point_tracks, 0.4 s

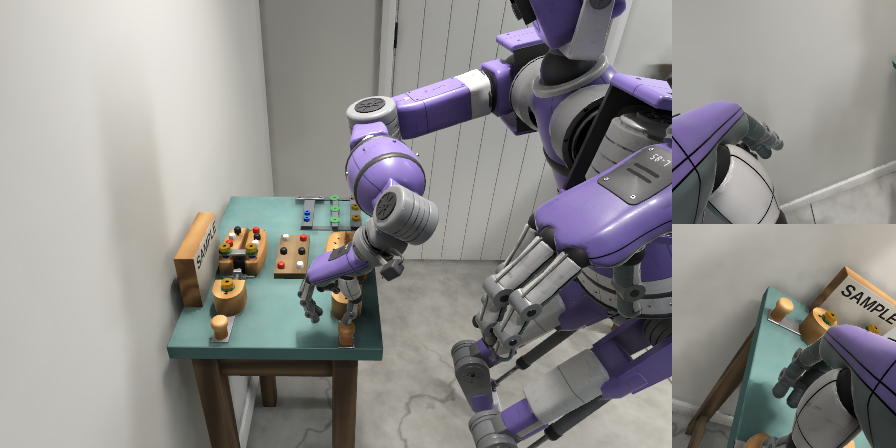R -7 148 751, 1 86 52, -96 -13 24, 35, tips 14 22 124, 24 72 125, 6 72 125, -10 40 66. L 171 67 353, 0 85 52, 99 -9 14, 96, tips 15 12 123, 21 -106 124, 4 -106 125, -13 -107 122. Base. Camera 573, 0 -85 -52
0: (329.6, 253.7, 0.690)
1: (347.0, 317.5, 0.745)
2: (314.6, 311.4, 0.758)
3: (0.014, 0.022, 0.124)
4: (0.024, 0.072, 0.125)
5: (0.006, 0.072, 0.125)
6: (-0.010, 0.040, 0.066)
10: (607.6, 167.1, 0.291)
11: (627.8, 302.6, 0.361)
12: (488.2, 320.0, 0.345)
13: (0.015, 0.012, 0.123)
14: (0.021, -0.106, 0.124)
15: (0.004, -0.106, 0.125)
16: (-0.013, -0.107, 0.122)
base: (0.000, 0.000, 0.000)

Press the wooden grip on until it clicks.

0: (330.0, 252.6, 0.688)
1: (347.0, 316.5, 0.744)
2: (314.0, 310.0, 0.757)
3: (0.017, 0.022, 0.125)
6: (-0.010, 0.041, 0.065)
10: (606.9, 167.1, 0.290)
11: (627.3, 302.6, 0.361)
12: (487.6, 320.1, 0.345)
